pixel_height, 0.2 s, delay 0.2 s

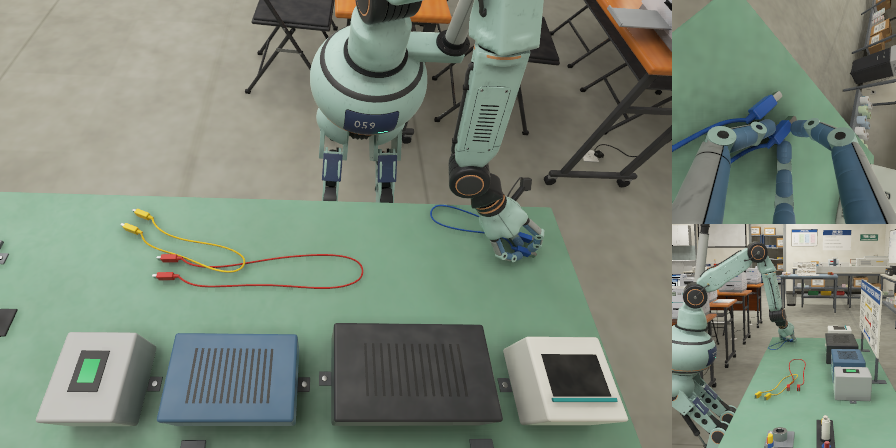R 450 693 382, 68 68 -25, 2 -36 -93, 20, tips 0 -20 146, 15 9 145, -15 9 145. Base. Camera 713, 5 85 53, 100 -6 0

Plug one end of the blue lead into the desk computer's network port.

R521247019500500500484t500526486i469483478m530482478 B500500500
